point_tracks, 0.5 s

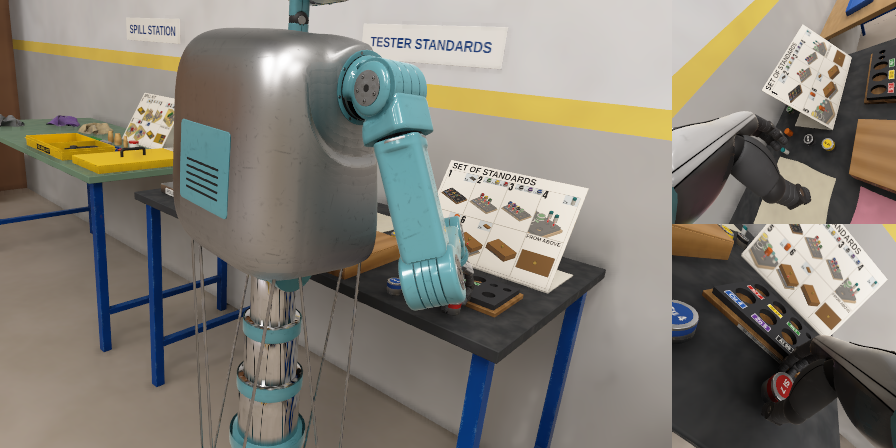R 272 184 1237, -8 95 30, 68 -17 71, 49, tips 15 15 125, 21 79 125, 4 79 125. L 89 -207 1628, -8 95 30, -97 -1 -22, 70, tips 15 -5 125, 21 -89 125, 4 -89 125. Base. Camera 548, 8 -95 -30
0: (458.9, 253.8, 1.201)
1: (443.6, 305.9, 1.213)
2: (459.0, 297.6, 1.262)
3: (0.015, 0.015, 0.125)
4: (0.021, 0.079, 0.125)
5: (0.004, 0.079, 0.125)
10: (367.7, 116.2, 1.592)
11: (350.0, 155.2, 1.618)
12: (378.0, 156.2, 1.638)
13: (0.015, -0.005, 0.125)
14: (0.021, -0.089, 0.125)
15: (0.004, -0.089, 0.125)
base: (0.000, 0.000, 0.000)

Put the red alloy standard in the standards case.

0: (459.0, 253.7, 1.201)
1: (445.3, 305.0, 1.218)
2: (457.6, 298.4, 1.257)
3: (0.015, 0.019, 0.125)
4: (0.021, 0.070, 0.125)
5: (0.004, 0.070, 0.125)
10: (367.7, 116.2, 1.592)
11: (349.9, 155.2, 1.618)
12: (378.0, 156.2, 1.638)
13: (0.015, -0.004, 0.125)
14: (0.021, -0.089, 0.126)
15: (0.004, -0.090, 0.125)
